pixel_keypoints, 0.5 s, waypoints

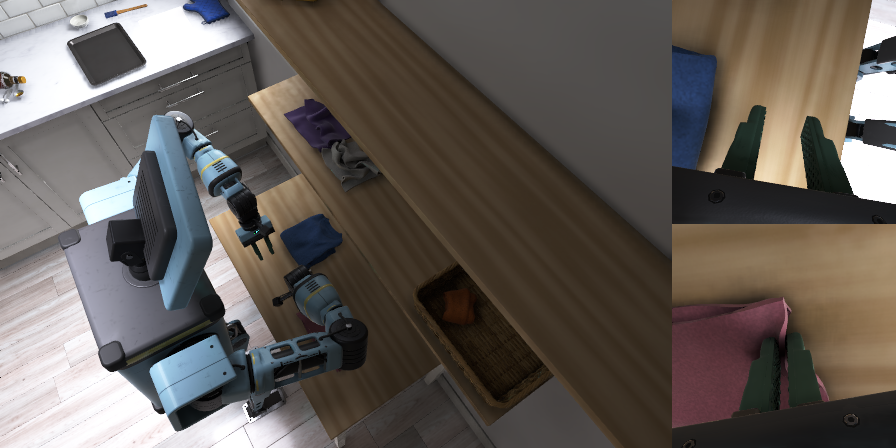R -98 288 1474, 7 58 81, -61 -62 49, 8. L -235 98 1452, 26 78 57, -85 47 -26, 31. Base. Camera 2236, -1 -50 -87

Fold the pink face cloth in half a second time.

R467604500475633499468621502 L416501500 B500500500
